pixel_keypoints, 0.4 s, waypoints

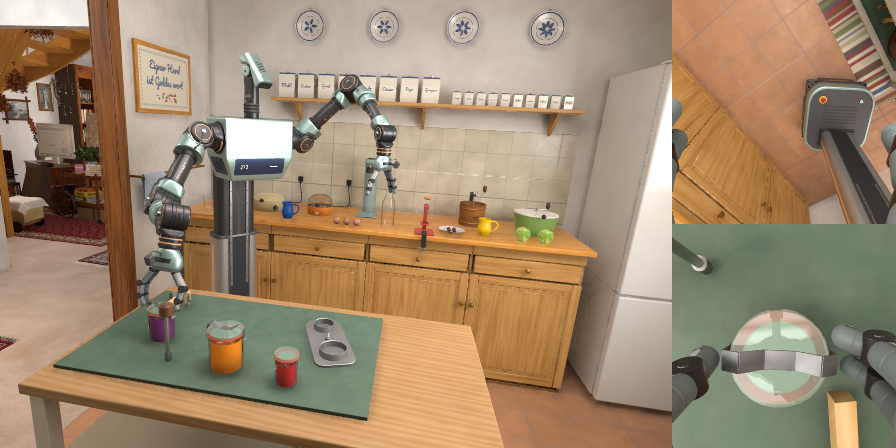R -473 210 1097, -16 99 -4, -97 -15 19, 78, tips 0 -53 145, 12 39 146, -12 46 147. L 185 -137 1703, -5 97 24, -76 11 -64, 126, tips 0 75 145, 12 -74 147, -12 -74 147. Base. Camera 604, 5 -97 -24

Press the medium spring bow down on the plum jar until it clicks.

R332541496342613495307601497t500501500i500510500m500502500 L546406500 B500500500
